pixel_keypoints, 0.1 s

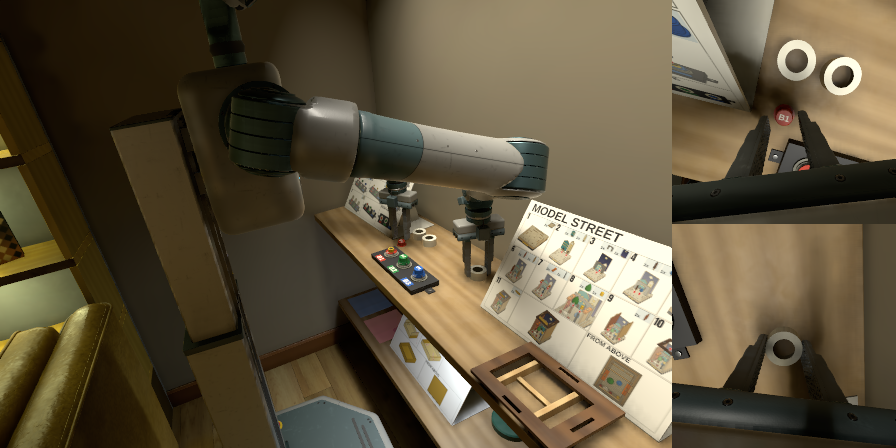R 417 137 1092, 15 90 40, 99 -15 -2, 48. L 233 38 1328, 14 90 41, 73 18 -66, 41. Base. Camera 652, -14 -90 -41

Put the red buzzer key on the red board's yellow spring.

R640514500630570500649565500 L561476507571525506556519506 B500500500
